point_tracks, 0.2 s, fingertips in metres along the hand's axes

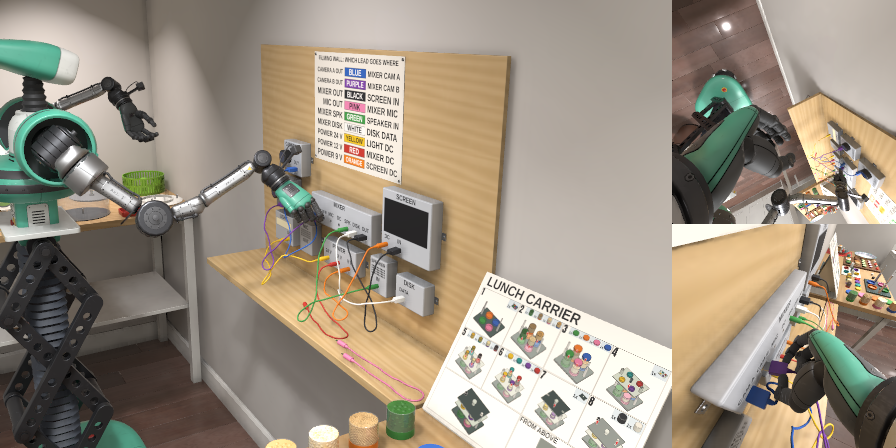R -59 -8 1901, 39 75 54, 57 26 -78, 8, tips 15 31 107, 19 61 110, 6 45 62, -10 44 56, -23 42 51. L -619 -321 2300, 78 36 -51, 6 -85 -52, 20, tips 15 -29 124, 21 -64 125, 4 -65 125, -12 -65 122, -28 -67 109. Base. Camera 737, 1 -96 -28
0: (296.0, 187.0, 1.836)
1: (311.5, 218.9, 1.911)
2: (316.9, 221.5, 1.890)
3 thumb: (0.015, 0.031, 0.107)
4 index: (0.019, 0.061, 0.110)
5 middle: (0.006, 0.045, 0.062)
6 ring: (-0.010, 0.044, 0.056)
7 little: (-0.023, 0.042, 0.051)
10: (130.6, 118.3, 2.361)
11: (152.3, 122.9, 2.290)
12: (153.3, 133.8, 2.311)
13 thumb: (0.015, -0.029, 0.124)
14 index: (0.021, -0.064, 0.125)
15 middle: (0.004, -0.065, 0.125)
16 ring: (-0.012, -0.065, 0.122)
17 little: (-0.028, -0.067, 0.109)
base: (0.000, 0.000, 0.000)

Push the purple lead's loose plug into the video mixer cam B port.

0: (296.0, 187.3, 1.837)
1: (312.4, 219.6, 1.909)
2: (316.3, 221.4, 1.893)
3 thumb: (0.021, 0.057, 0.091)
4 index: (0.023, 0.036, 0.091)
7 little: (-0.022, 0.042, 0.051)
10: (130.7, 118.4, 2.361)
11: (152.5, 122.9, 2.290)
12: (153.4, 133.9, 2.311)
